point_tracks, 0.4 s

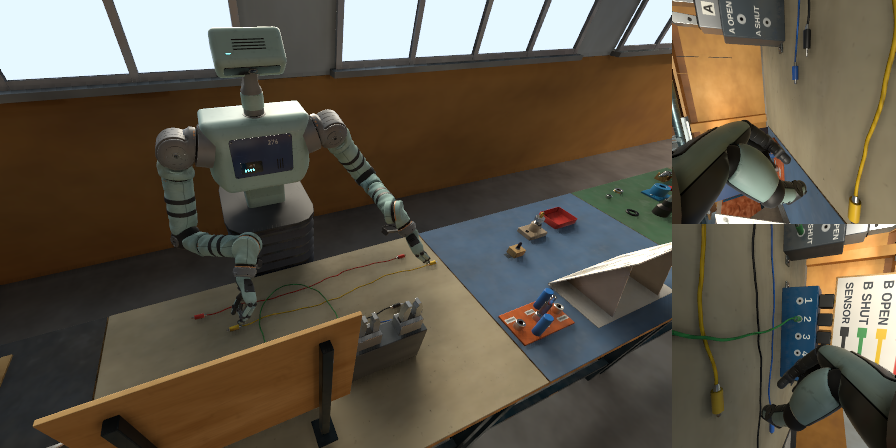R -286 267 883, -53 83 16, 64 52 -57, 14, tips 13 20 105, 13 58 105, 6 37 62. L 320 119 1086, 64 51 58, -15 -65 74, 15, tips 13 -21 104, 13 -58 105, 6 -37 62. Base. Camera 863, 3 -77 -64
0: (256.5, 281.9, 0.863)
1: (233.6, 311.1, 0.893)
2: (239.0, 319.2, 0.873)
3: (0.013, 0.020, 0.105)
4: (0.013, 0.058, 0.105)
5: (0.006, 0.037, 0.062)
10: (407.8, 240.3, 1.017)
11: (422.9, 252.8, 1.099)
12: (426.6, 259.9, 1.073)
13: (0.013, -0.021, 0.104)
14: (0.013, -0.058, 0.105)
15: (0.006, -0.037, 0.062)
base: (0.000, 0.000, 0.000)

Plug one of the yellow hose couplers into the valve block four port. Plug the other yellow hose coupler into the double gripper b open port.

0: (257.3, 291.7, 0.883)
1: (233.2, 314.2, 0.924)
2: (235.4, 323.5, 0.900)
10: (418.3, 244.9, 1.062)
11: (429.6, 252.9, 1.155)
12: (435.1, 259.2, 1.131)
